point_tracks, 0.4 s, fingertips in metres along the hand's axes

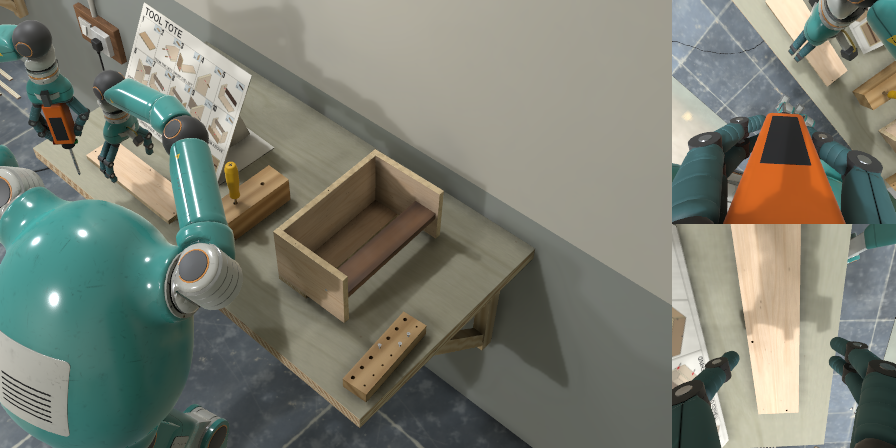R -499 -150 2162, 2 67 74, -68 56 -48, 100, tips 0 -59 146, 12 58 146, -12 59 147. L -570 -196 1872, 3 66 75, 100 -5 0, 35, tips 0 26 144, 12 -26 146, -12 -26 146. Base. Camera 1605, -3 -65 -76
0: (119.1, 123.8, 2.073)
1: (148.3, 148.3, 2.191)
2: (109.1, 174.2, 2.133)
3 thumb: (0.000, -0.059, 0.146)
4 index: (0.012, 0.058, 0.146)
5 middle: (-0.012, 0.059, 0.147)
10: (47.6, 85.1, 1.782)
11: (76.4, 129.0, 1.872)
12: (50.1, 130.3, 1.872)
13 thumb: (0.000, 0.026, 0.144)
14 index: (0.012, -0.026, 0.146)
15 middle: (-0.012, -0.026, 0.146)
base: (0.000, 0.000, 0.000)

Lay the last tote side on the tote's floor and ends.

0: (120.9, 132.0, 2.093)
1: (149.7, 155.4, 2.212)
2: (110.8, 181.5, 2.154)
4 index: (0.012, 0.059, 0.146)
10: (47.3, 84.9, 1.781)
11: (72.5, 129.1, 1.870)
12: (53.4, 130.0, 1.870)
13 thumb: (0.000, -0.010, 0.127)
14 index: (0.012, 0.003, 0.136)
15 middle: (-0.012, 0.004, 0.134)
